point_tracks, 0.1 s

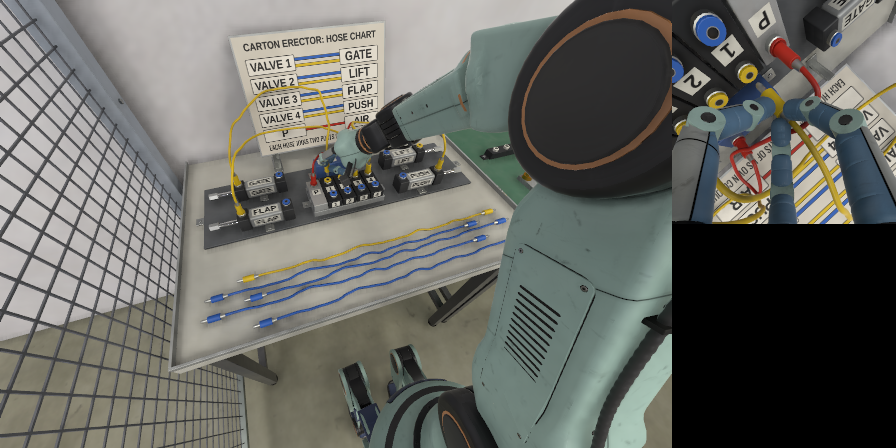R -19 -166 656, -55 9 83, -54 -79 -28, 9, tips 0 -17 147, 9 3 145, -10 2 145. Base. Head -17 53. Camera 553, 0 -60 -80
0: (355.8, 145.5, 0.557)
1: (330.9, 165.7, 0.660)
2: (325.0, 156.5, 0.652)
3: (0.000, -0.017, 0.147)
4: (0.009, 0.003, 0.145)
5: (-0.010, 0.002, 0.145)
base: (0.000, 0.000, 0.000)
head: (-0.297, 0.923)

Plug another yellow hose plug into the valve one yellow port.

0: (357.2, 149.8, 0.562)
1: (330.3, 166.4, 0.663)
2: (326.2, 160.1, 0.657)
4: (-0.002, 0.002, 0.141)
5: (0.001, 0.001, 0.140)
